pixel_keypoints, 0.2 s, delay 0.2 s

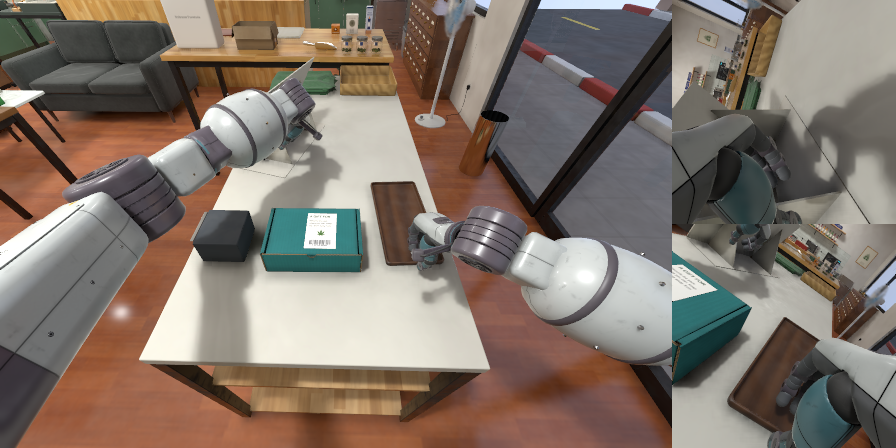R 204 75 649, 0 63 78, -5 -78 63, 32, tips 21 32 153, 30 84 154, 6 85 154. L -171 -291 922, -54 42 73, -33 70 -64, 40, tips 21 -28 153, 29 -88 155, 6 -89 154. Base. Head 0 47. Camera 1373, 0 -68 -73

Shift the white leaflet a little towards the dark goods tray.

R593506521582562523578539514t501506500i500496500m500497500 L461348525444388526450377518t500495500i500505500m500504500 B500500500 E499500
